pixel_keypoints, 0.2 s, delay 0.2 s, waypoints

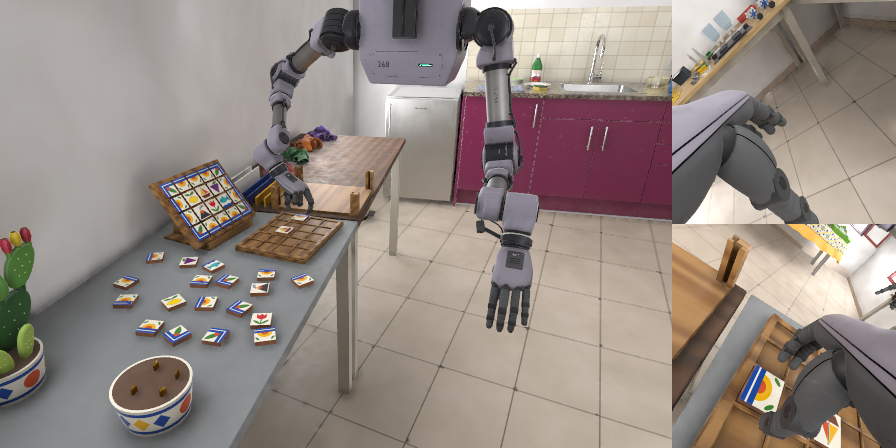R -130 -52 1611, 2 91 42, 90 16 -39, 61, tips 15 9 124, 24 85 125, 5 85 125, -11 40 66, -27 38 59. L 354 186 1010, 2 91 41, 39 -39 84, 96, tips 15 12 123, 26 -105 124, 5 -106 125, -16 -106 122, -40 -102 103. Base. Camera 676, -2 -91 -41

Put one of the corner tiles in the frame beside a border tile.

R447431450441478460459488443t500498500i500501500m500502500r500500500l500500500 L667553500 B500499500
